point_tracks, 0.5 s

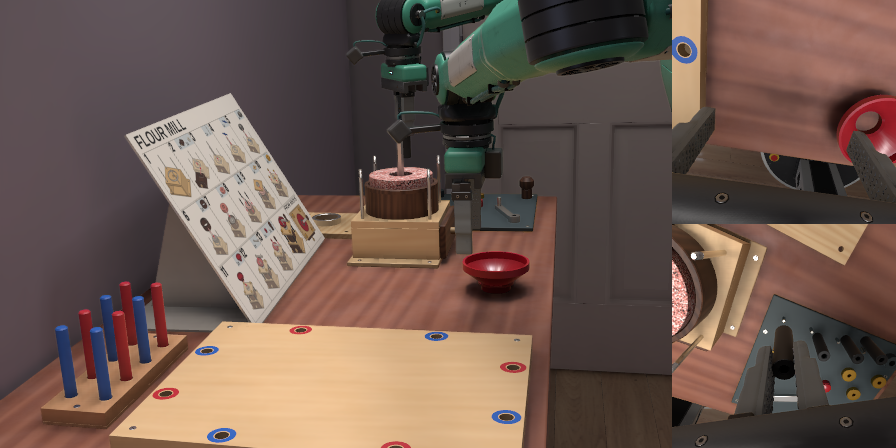R 130 -179 1621, 6 96 26, -31 -23 92, 16. L 181 11 1169, 6 96 26, 25 -27 93, 110. Base. Camera 1253, -6 -96 -26
0: (401.9, 63.2, 1.590)
1: (408.0, 129.0, 1.605)
2: (400.6, 126.5, 1.638)
10: (466.2, 143.7, 1.138)
11: (472.8, 218.4, 1.229)
12: (462.7, 245.0, 1.108)
base: (0.000, 0.000, 0.000)

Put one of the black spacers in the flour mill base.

0: (377.3, 43.8, 1.482)
1: (382.5, 113.9, 1.504)
2: (378.3, 112.6, 1.523)
10: (466.0, 144.2, 1.137)
11: (472.7, 218.8, 1.229)
12: (462.6, 245.5, 1.108)
